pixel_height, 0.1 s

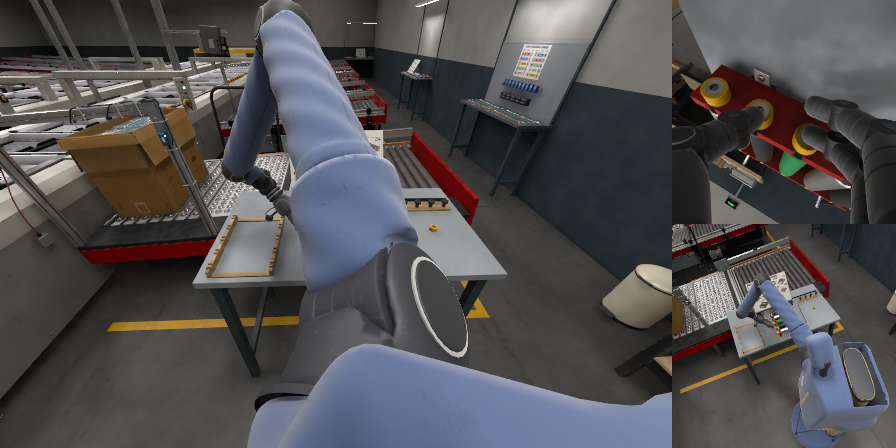R -97 589 722, 64 71 -28, -8 43 90, 38, tips 0 -31 177, 15 29 178, -15 29 177. Base. Head -74 37. Camera 652, 0 60 80, 100 0 0

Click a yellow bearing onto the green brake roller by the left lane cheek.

R312233062500502498501t500499500i500500500m500501501 B500500500 E500500
